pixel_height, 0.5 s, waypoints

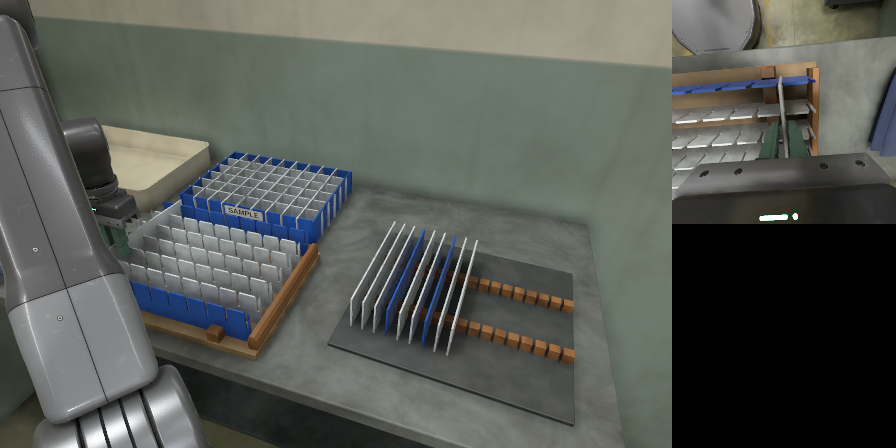R -424 536 702, 0 100 0, -94 0 34, 13. Base. Camera 630, 0 56 83, 100 0 0

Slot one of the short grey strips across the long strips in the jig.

R118248094500500500491 B500500500
